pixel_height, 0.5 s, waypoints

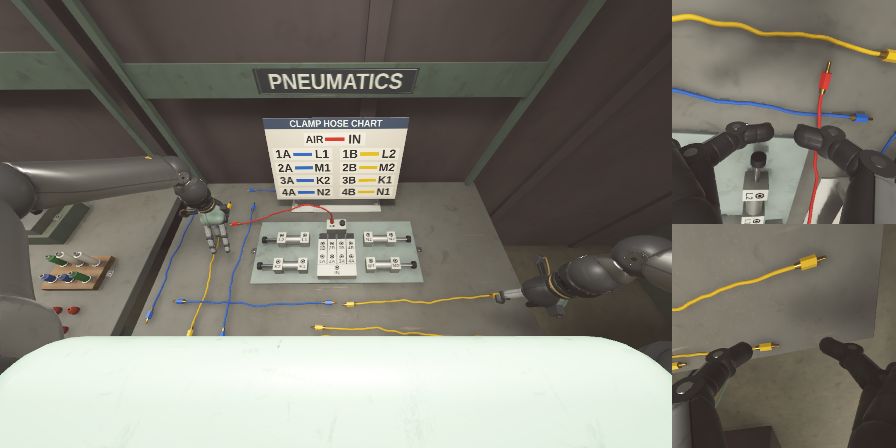R 518 666 158, 0 100 0, 99 1 -13, 61, tips 0 -39 142, 23 102 129, 0 40 144, -23 100 131. L -410 704 443, -3 99 12, -8 -12 99, 16, tips 0 18 129, 23 -102 129, 0 -16 131, -23 -101 130. Base. Head 0 57. Camera 818, 0 84 54, 100 0 0

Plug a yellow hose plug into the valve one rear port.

R515301152500500500565t500463503m500533503r500503497 L225225113500500500499t500500500i500500500m500500500r500498499 B500500500
